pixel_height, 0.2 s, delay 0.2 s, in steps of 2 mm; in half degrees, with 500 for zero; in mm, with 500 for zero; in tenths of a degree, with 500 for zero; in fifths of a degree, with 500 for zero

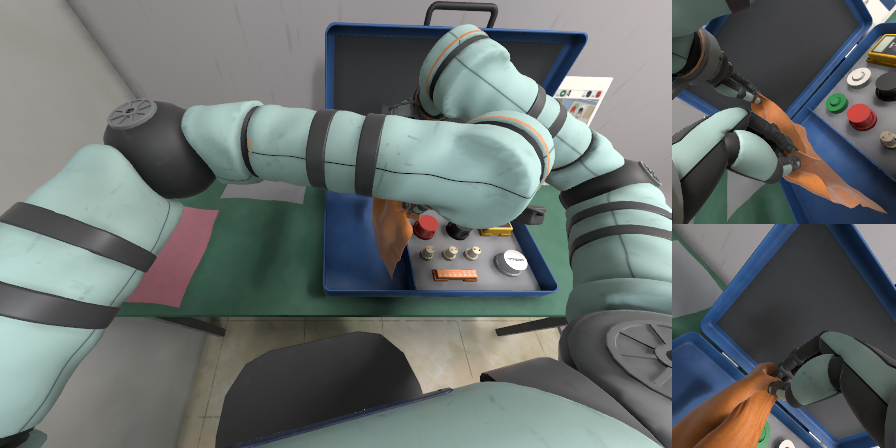R 138 301 387, 0 100 0, 0 0 100, 0, tips 13 33 103, 17 44 105, 4 43 104. L 137 302 227, 0 100 0, -6 0 -100, 0, tips 14 -34 103, 19 -45 105, 4 -43 103. Base. Head -12 49. Camera 1324, 3 85 53, 100 -3 0

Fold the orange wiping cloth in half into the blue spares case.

R412142513500500500500t501513495i499491496m500497499 L429205513500500500500t501489496i498510496m500501499 B500500500
